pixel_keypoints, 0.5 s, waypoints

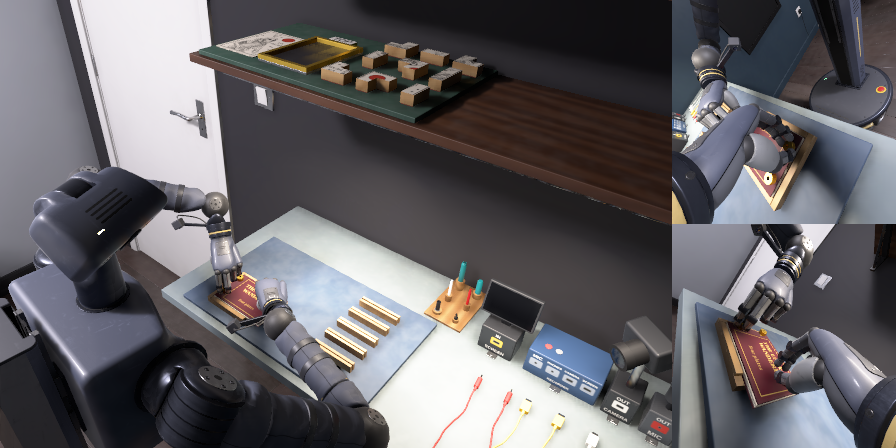R -191 203 1356, -16 38 91, -20 -92 35, 3, tips 15 38 124, 23 56 126, 6 56 125, -10 40 66, -22 39 59. L -306 170 1401, -2 82 57, -33 -55 77, 9, tips 16 -34 124, 24 -58 125, 6 -58 125, -11 -43 56, -22 -42 50. Base. Camera 1002, 3 -82 -57

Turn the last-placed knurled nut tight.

R430598503429624501426606503t500491502i500500500r499500500l500499500 L383540501390590497384595504t498481493i498509497m500511495r500500500l500500500 B500500500
